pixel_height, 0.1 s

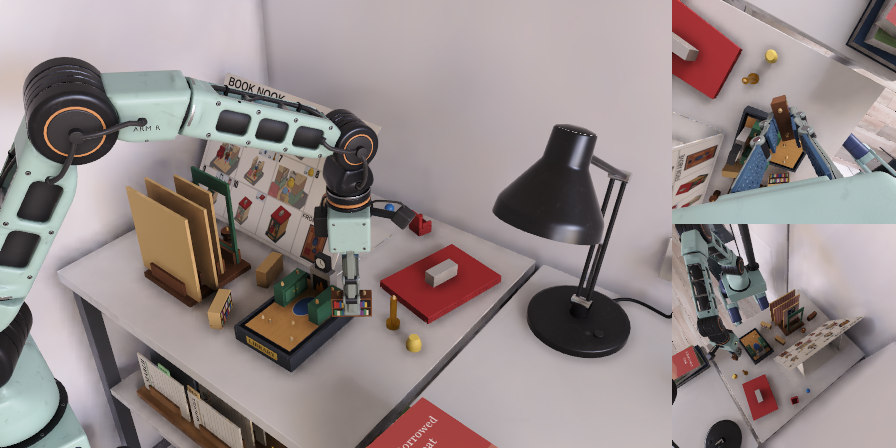R 6 705 822, 1 100 1, -2 1 -100, 21. Base. Camera 817, -2 57 82, 100 3 0

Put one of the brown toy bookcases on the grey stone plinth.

R326276140500467501479
